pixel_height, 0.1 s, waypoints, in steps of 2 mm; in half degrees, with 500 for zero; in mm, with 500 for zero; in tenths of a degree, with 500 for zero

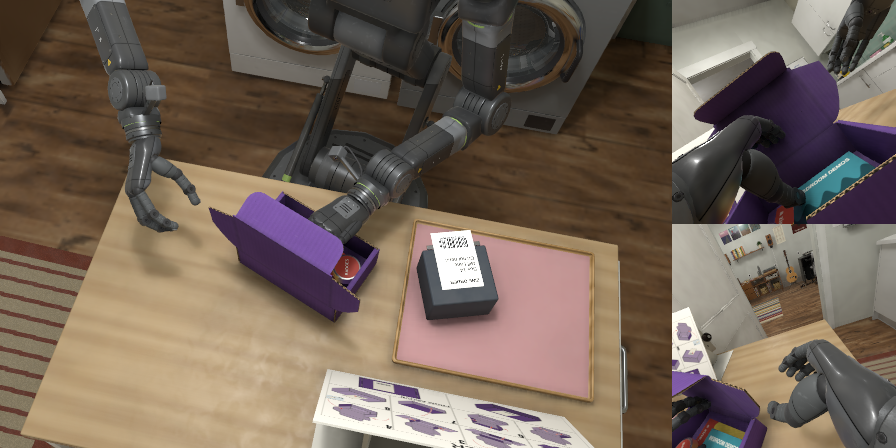R -216 1013 576, 69 57 -45, -55 0 -84, 45, tips 15 17 125, 21 76 126, 4 77 126, -13 77 122, -27 79 109. L -7 1093 533, -49 69 -53, 47 73 50, 81, tips 15 -1 125, 21 -97 125, 4 -98 125, -12 -97 122, -28 -98 105. Base. Camera 1988, 4 87 48, 100 -5 0

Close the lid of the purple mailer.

R179219482500500501499t500501500i500500500m500500500l500500500 L301258443501502499514t502523494i500500500m500500500r500499500l500500500 B500500500
